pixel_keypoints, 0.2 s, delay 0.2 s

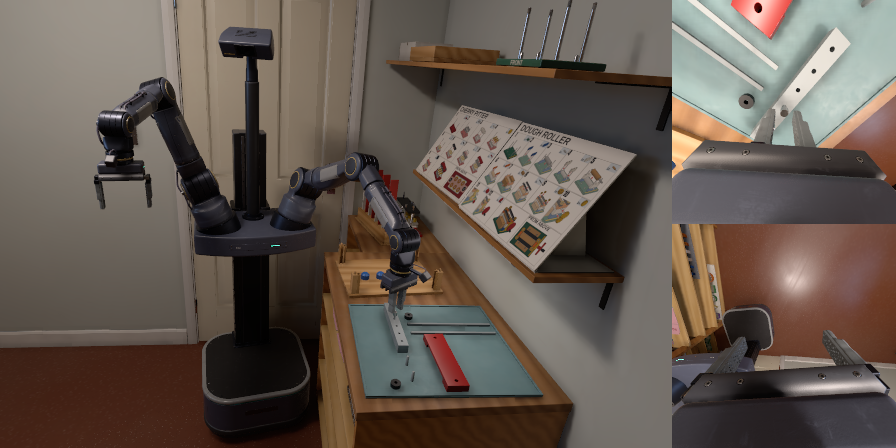R -598 -58 1186, -6 93 37, -96 5 -29, 110. L 184 255 1279, -6 93 37, -80 17 -58, 25. Base. Camera 772, 7 -93 -37

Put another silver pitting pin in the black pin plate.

R286407500 L562577504555629508562625500
